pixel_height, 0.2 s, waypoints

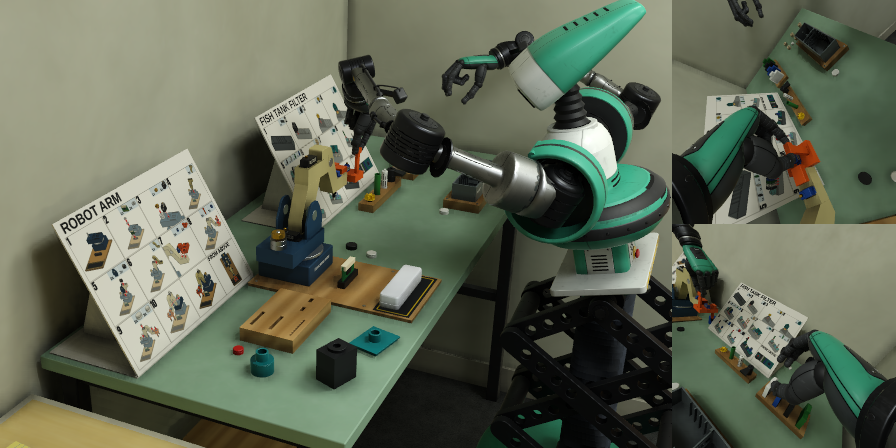R 327 677 2327, -41 85 -31, -91 -42 4, 30, tips 15 24 125, 23 69 125, 6 70 125, -10 40 66, -22 39 60. L 63 700 1975, -22 97 0, -40 -9 -91, 7, tips 16 -30 124, 16 -60 125, 7 -45 63, -10 -43 56, -22 -42 51. Base. Camera 910, 1 41 91, 100 -2 0

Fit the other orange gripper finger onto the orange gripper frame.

R456094233500500500501t500500500i500500500m500499500r500500500l500500500 L357149204500500500493t501489497i501510496m500500500r500500500l500500500 B500500500
